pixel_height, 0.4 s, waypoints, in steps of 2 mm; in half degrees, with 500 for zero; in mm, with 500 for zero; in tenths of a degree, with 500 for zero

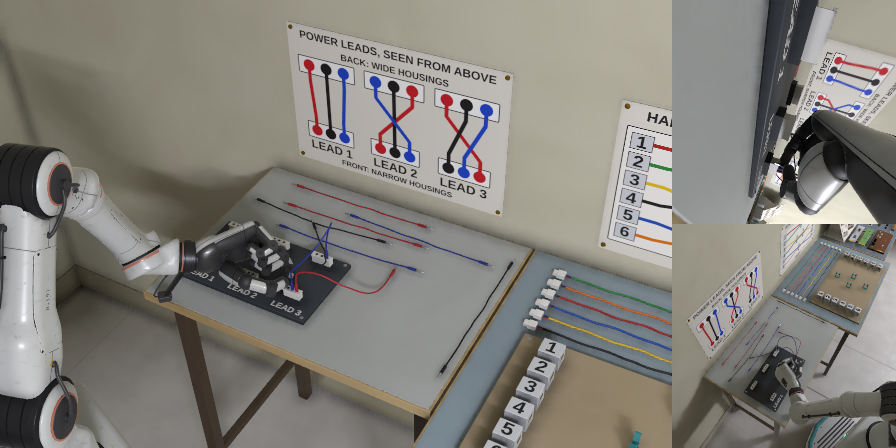R -161 1203 1262, 83 36 -43, 48 -5 88, 0, tips 15 59 154, 26 76 157, 9 63 89, -15 61 79, -31 59 72. Base. Camera 2030, -4 64 77, 100 6 0

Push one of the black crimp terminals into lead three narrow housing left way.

R290285414498500501503t506490501i499509500m500499507r500498505l501497504 B501500500
